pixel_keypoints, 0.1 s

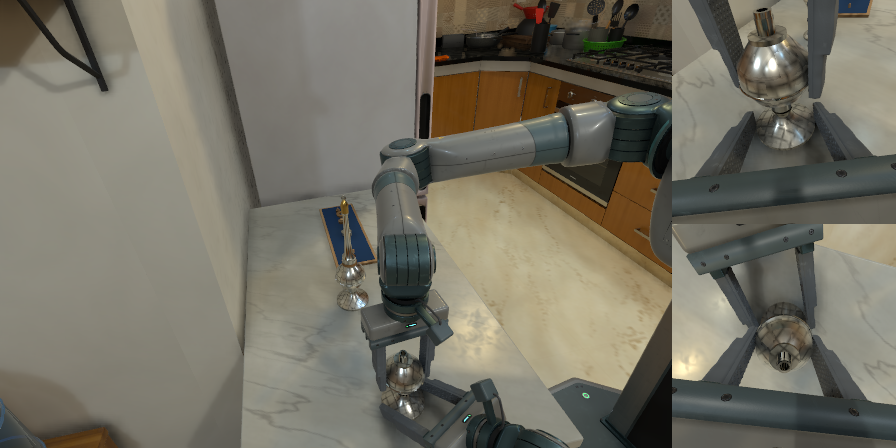R 118 266 659, 8 84 54, -96 21 -18, 71. L 126 319 690, -51 5 86, 78 -40 49, 78. Base. Camera 667, -9 -84 -54

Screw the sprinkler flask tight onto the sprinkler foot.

R566653500587714497544732503 L617795500582734497550778504 B500500500
